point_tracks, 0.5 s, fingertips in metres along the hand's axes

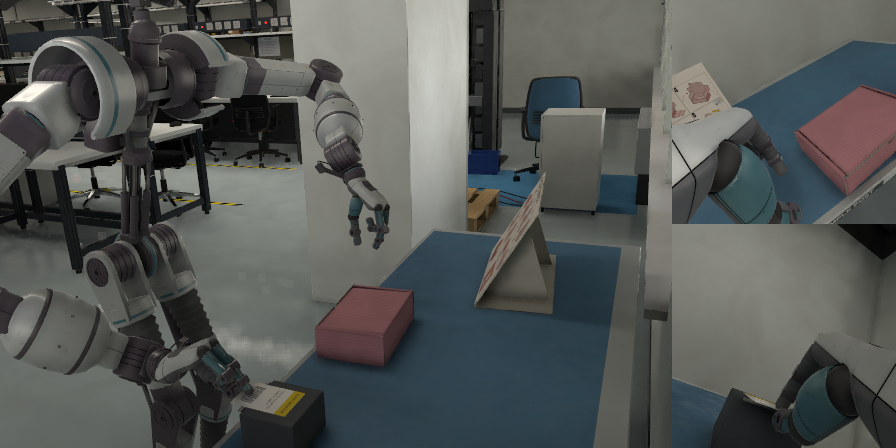R -175 310 1155, 80 56 -21, 33 -70 -64, 0, tips 22 48 153, 25 68 155, 9 54 83. L 83 44 1660, -7 99 14, -80 -14 59, 22, tips 21 -28 153, 22 -88 154, 9 -54 93. Base. Camera 714, -6 -95 -30
0: (192.5, 350.4, 1.180)
1: (239.7, 392.5, 1.161)
2: (242.1, 386.8, 1.148)
3 thumb: (0.022, 0.048, 0.153)
4 index: (0.025, 0.068, 0.155)
5 middle: (0.009, 0.054, 0.083)
10: (369.6, 194.9, 1.643)
11: (359.6, 238.3, 1.672)
12: (372.7, 240.8, 1.647)
13 thumb: (0.021, -0.028, 0.153)
14 index: (0.022, -0.088, 0.154)
15 middle: (0.009, -0.054, 0.093)
base: (0.000, 0.000, 0.000)

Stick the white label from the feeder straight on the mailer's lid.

0: (191.3, 342.4, 1.174)
1: (238.4, 384.9, 1.156)
2: (241.1, 379.0, 1.143)
3 thumb: (0.022, 0.055, 0.151)
4 index: (0.026, 0.058, 0.152)
5 middle: (0.009, 0.055, 0.080)
10: (369.6, 194.8, 1.642)
11: (359.6, 238.2, 1.672)
12: (372.8, 240.7, 1.647)
